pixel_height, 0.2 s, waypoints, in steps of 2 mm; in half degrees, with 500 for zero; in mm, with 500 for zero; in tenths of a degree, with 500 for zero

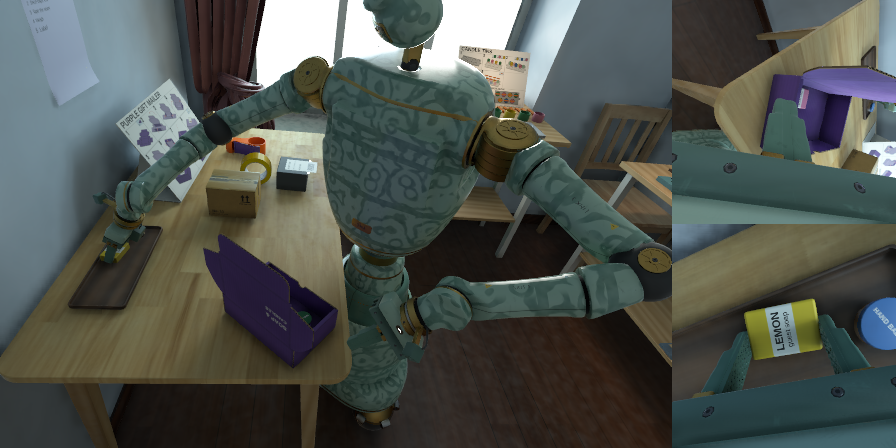R -523 751 769, -44 90 3, 9 1 100, 65. L 105 630 438, -72 69 4, -59 -65 48, 0. Base. Camera 1516, 7 61 79, 99 -11 0

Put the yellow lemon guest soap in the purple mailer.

R112237403500500500490 L354341443500501499501
